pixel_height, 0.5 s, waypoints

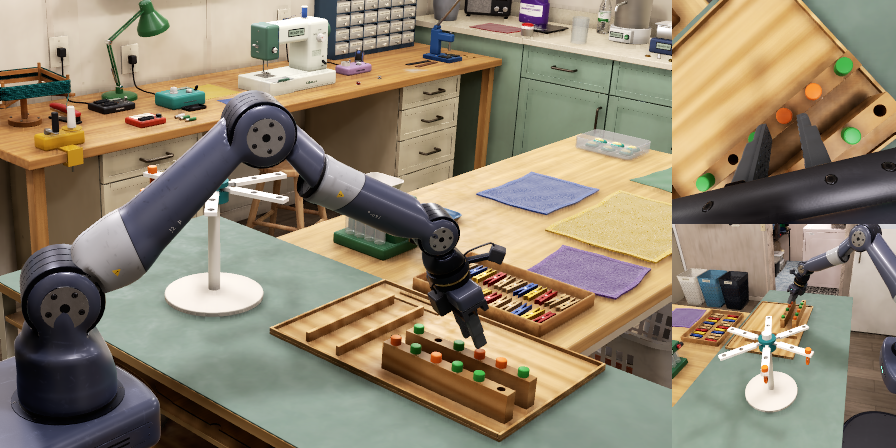R 261 766 1545, 38 91 18, 39 1 -92, 30. Base. Camera 869, 1 35 94, 100 -4 0

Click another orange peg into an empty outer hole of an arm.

R477347075499499500500 B500500500
